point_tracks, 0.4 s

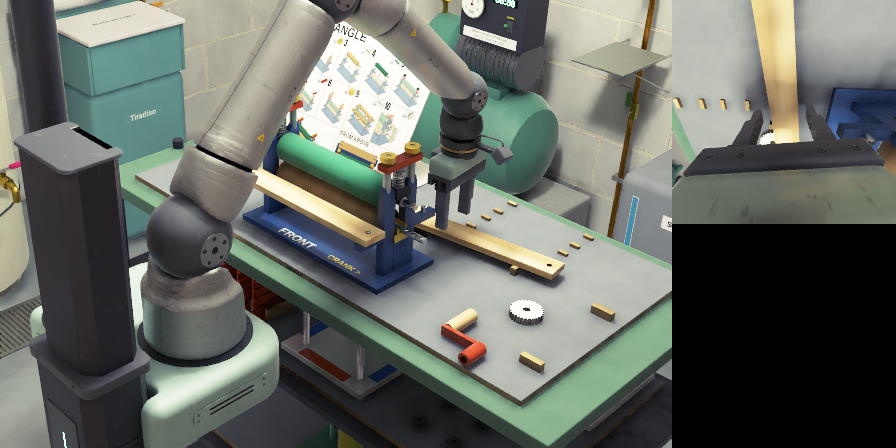R 203 -17 1731, -2 87 50, -62 38 -69, 62. Base. Camera 904, 2 -87 -50
0: (457.8, 150.6, 1.672)
1: (464.7, 204.6, 1.759)
2: (439.1, 222.0, 1.703)
base: (0.000, 0.000, 0.000)

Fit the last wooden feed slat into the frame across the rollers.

0: (458.9, 158.2, 1.684)
1: (463.9, 213.2, 1.769)
2: (438.9, 229.2, 1.711)
